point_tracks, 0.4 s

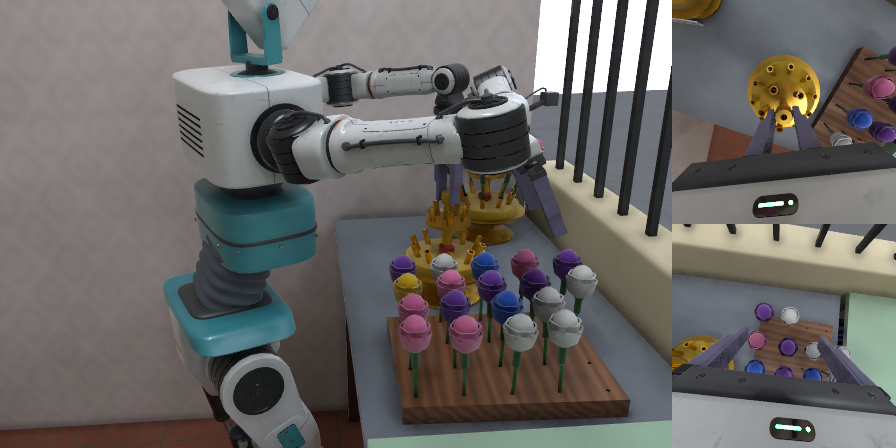R 382 -17 1145, 45 83 33, 2 36 -93, 128. L 250 -61 1398, 4 93 36, 55 28 -78, 32. Base. Camera 704, -3 -93 -36
0: (520.9, 157.4, 1.104)
1: (531.1, 200.6, 1.213)
2: (558.4, 229.0, 1.076)
10: (448.1, 143.3, 1.355)
11: (454.9, 198.7, 1.378)
12: (438.9, 192.9, 1.419)
base: (0.000, 0.000, 0.000)

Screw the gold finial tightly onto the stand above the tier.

0: (521.2, 157.9, 1.104)
1: (531.3, 201.2, 1.213)
2: (558.6, 229.6, 1.075)
10: (448.6, 143.5, 1.353)
11: (446.5, 198.9, 1.379)
12: (448.2, 193.0, 1.416)
